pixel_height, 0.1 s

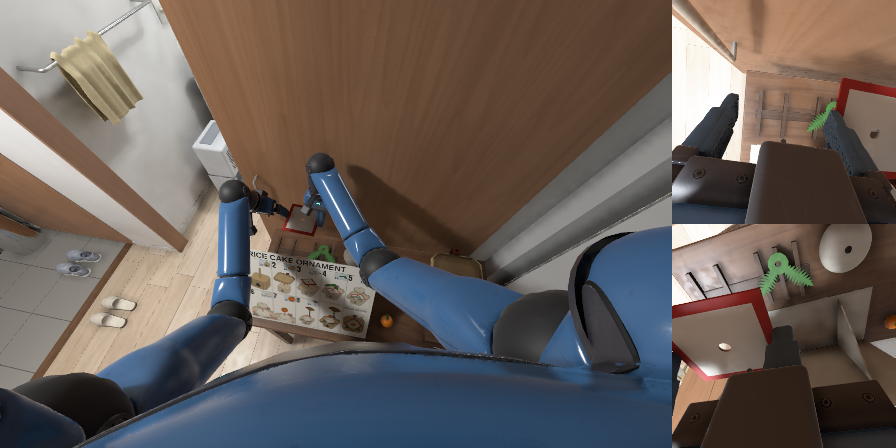R -52 716 450, -4 98 -18, 97 0 -24, 0. L -225 719 495, 19 91 37, 97 -11 -23, 93. Base. Camera 956, 0 85 52, 100 0 0

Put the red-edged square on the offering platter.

R319221241500500501501 L271210237500501499501 B494495486
